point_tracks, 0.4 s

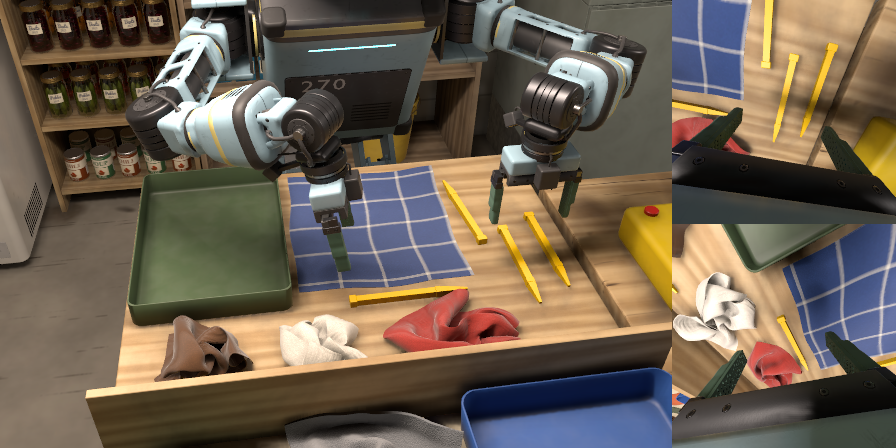R 14 25 1104, 22 82 53, 6 -55 83, 110. L 321 -20 1176, 1 78 62, 99 -9 10, 110. Base. Camera 832, -1 -78 -62
0: (326.2, 173.4, 1.040)
1: (341.7, 264.4, 1.050)
2: (345.9, 216.5, 1.158)
10: (540.8, 149.9, 1.101)
11: (565.8, 207.4, 1.182)
12: (490.4, 214.6, 1.169)
base: (0.000, 0.000, 0.000)

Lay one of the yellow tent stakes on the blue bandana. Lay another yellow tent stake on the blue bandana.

0: (367.8, 166.2, 1.050)
1: (378.8, 257.7, 1.047)
2: (369.9, 218.1, 1.162)
10: (540.7, 150.0, 1.101)
11: (565.7, 207.5, 1.183)
12: (490.3, 214.6, 1.169)
